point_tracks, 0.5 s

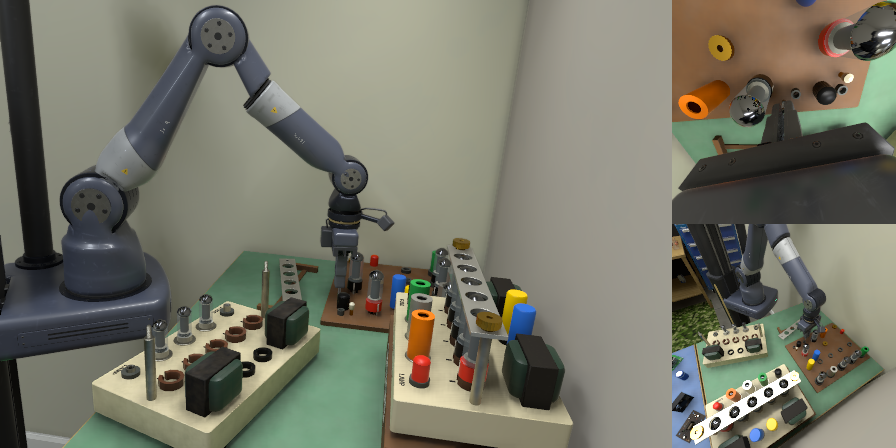R 8 118 1040, -7 96 29, 8 29 -95, 5. Base. Camera 1255, 7 -96 -29
0: (343.0, 224.5, 1.006)
1: (338.3, 277.2, 1.052)
2: (339.3, 282.1, 1.028)
base: (0.000, 0.000, 0.000)

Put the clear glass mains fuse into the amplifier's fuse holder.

0: (334.1, 207.5, 0.975)
1: (329.6, 262.6, 1.021)
2: (330.2, 267.2, 0.997)
